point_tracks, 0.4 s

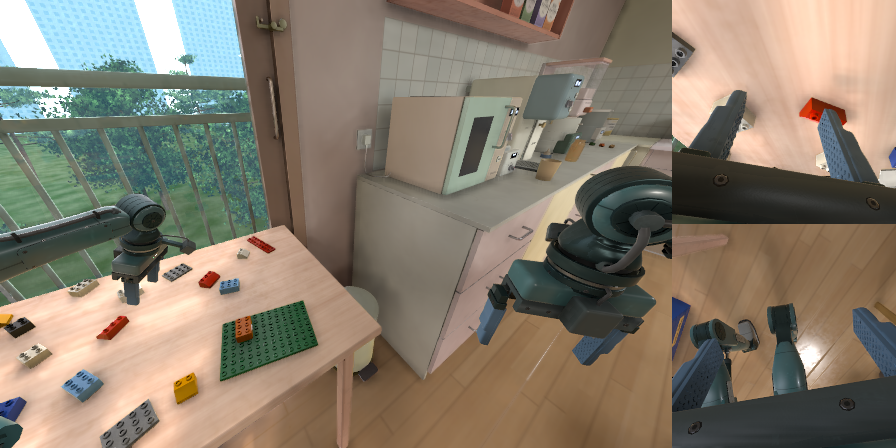R 272 164 309, 0 87 49, 97 11 -20, 110. L -459 153 534, -34 84 42, 11 48 -87, 62. Base. Head 14 29. Camera 462, 0 -87 -49
0: (577.6, 275.9, 0.251)
1: (479.8, 331.8, 0.323)
2: (588.5, 352.8, 0.296)
10: (141.5, 247.0, 0.484)
11: (130.9, 300.5, 0.499)
12: (153.0, 275.3, 0.570)
base: (0.000, 0.000, 0.000)
head: (0.236, 0.508)

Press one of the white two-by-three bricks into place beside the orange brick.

0: (577.5, 275.9, 0.251)
1: (479.7, 331.8, 0.323)
2: (588.4, 352.8, 0.296)
10: (113.3, 243.1, 0.505)
11: (95.9, 290.9, 0.521)
12: (124.6, 267.5, 0.593)
